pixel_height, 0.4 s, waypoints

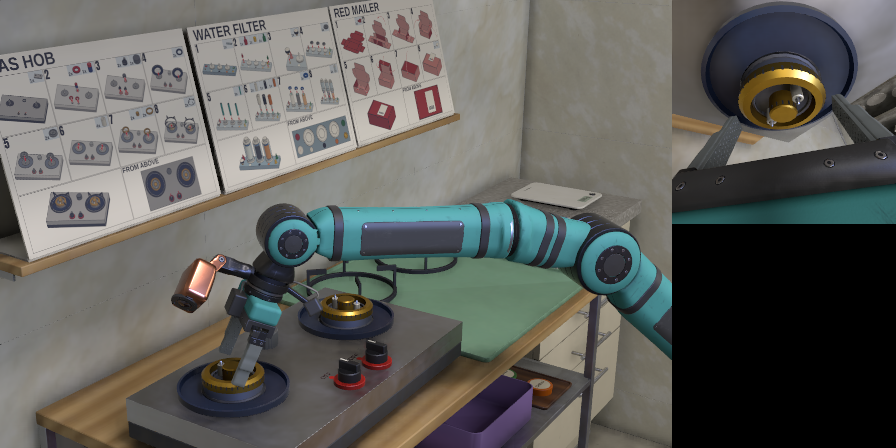R -165 699 1417, -39 91 -11, 27 0 -96, 108. Camera 831, 0 31 95, 100 0 0

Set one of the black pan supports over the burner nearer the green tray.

R286321152505473489500
